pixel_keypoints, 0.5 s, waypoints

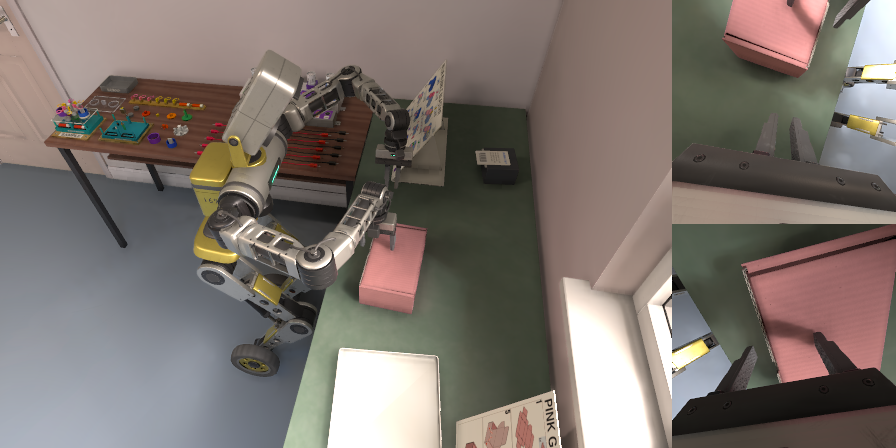R 125 59 1392, 11 67 73, 96 13 -26, 80. L 177 -128 1468, -2 86 51, -98 -11 15, 18. Base. Camera 1942, -5 -66 -75

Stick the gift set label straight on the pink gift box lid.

R538478474530518472549523479 L557386500 B500500500
